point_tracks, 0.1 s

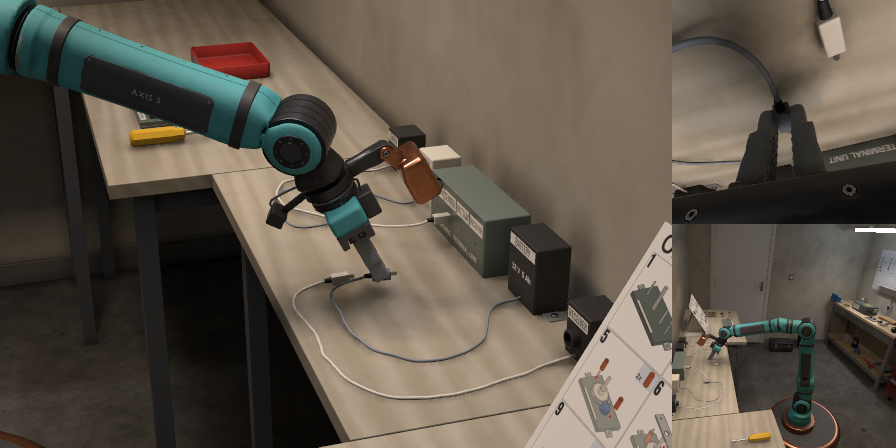R 56 60 1525, 46 78 43, -16 -40 90, 12. Camera 1567, -2 -92 -40
0: (335.6, 197.7, 1.474)
1: (378.5, 272.4, 1.510)
2: (373.9, 262.0, 1.540)

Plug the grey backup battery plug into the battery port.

0: (343.0, 161.5, 1.502)
1: (383.9, 233.5, 1.545)
2: (380.7, 227.7, 1.563)
